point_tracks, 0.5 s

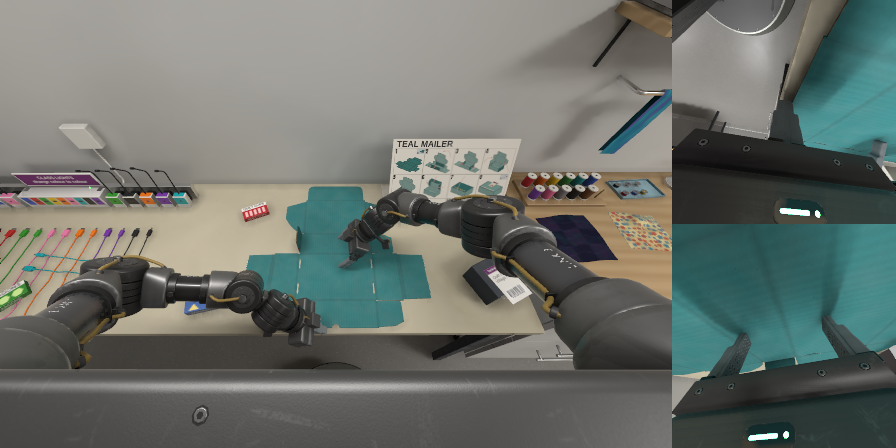R 22 92 873, -50 50 71, 1 82 -57, 100. L -39 303 725, 50 51 70, 0 -81 58, 0. Base. Head 0 55. Camera 785, 0 -57 -82
0: (361.4, 233.3, 0.788)
1: (340.9, 235.0, 0.907)
2: (341.7, 265.6, 0.838)
10: (295.7, 318.9, 0.640)
11: (321.3, 325.3, 0.730)
12: (321.1, 332.7, 0.719)
base: (0.000, 0.000, 0.000)
head: (0.001, 0.961)

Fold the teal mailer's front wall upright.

0: (360.9, 235.0, 0.795)
1: (340.9, 236.6, 0.914)
2: (341.6, 267.1, 0.845)
10: (294.3, 303.2, 0.614)
11: (321.1, 311.3, 0.705)
12: (320.9, 318.7, 0.694)
